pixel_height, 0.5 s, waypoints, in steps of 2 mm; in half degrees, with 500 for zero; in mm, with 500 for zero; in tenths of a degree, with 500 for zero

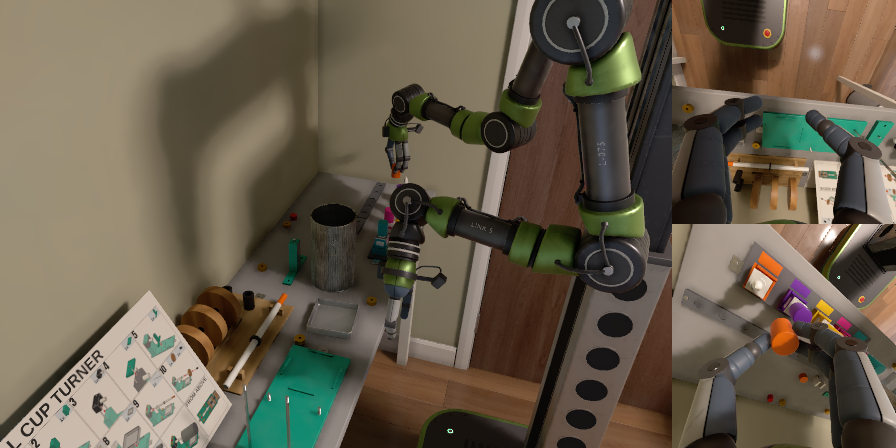R 199 794 1611, 4 99 -12, 37 -13 -92, 20, tips 0 -21 145, 12 17 146, -12 15 147. L 128 758 855, 0 100 0, -30 0 -95, 47, tips 0 33 145, 12 -31 147, -12 -31 147. Base. Camera 1751, 1 53 85, 100 -2 0

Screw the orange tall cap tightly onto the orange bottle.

R406165470501509500485t500512496i500491497m500490496 L394320496500500500501t500500500i500499500m500499500
